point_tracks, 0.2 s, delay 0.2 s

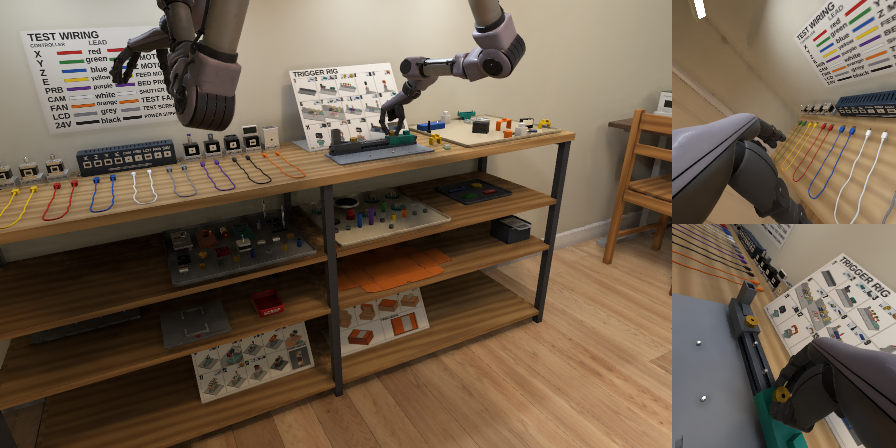R 193 -319 1540, 5 90 44, -87 -17 45, 18, tips 15 30 124, 22 63 125, 5 64 126, -12 43 55, -28 40 50. L -457 -338 1081, -21 91 35, 98 21 2, 96, tips 15 12 123, 26 -105 124, 5 -106 125, -16 -106 122, -40 -102 103. Base. Camera 1236, -5 -92 -39
0: (391.4, 94.5, 1.488)
1: (396.4, 130.6, 1.531)
2: (386.0, 129.7, 1.549)
3: (0.015, 0.030, 0.124)
4: (0.022, 0.063, 0.125)
5: (0.005, 0.064, 0.126)
6: (-0.012, 0.043, 0.055)
7: (-0.028, 0.040, 0.050)
10: (148.7, 30.3, 1.039)
11: (169.2, 88.5, 1.083)
12: (121.9, 77.9, 1.080)
13: (0.015, 0.012, 0.123)
14: (0.026, -0.105, 0.124)
15: (0.005, -0.106, 0.125)
16: (-0.016, -0.106, 0.122)
17: (-0.040, -0.102, 0.103)
base: (0.000, 0.000, 0.000)

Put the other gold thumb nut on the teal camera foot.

0: (389.2, 94.7, 1.490)
1: (391.6, 131.1, 1.531)
2: (389.1, 129.7, 1.551)
3: (0.015, 0.040, 0.121)
4: (0.022, 0.058, 0.124)
5: (0.005, 0.054, 0.122)
10: (148.9, 30.4, 1.040)
11: (169.4, 88.5, 1.083)
12: (122.1, 77.9, 1.081)
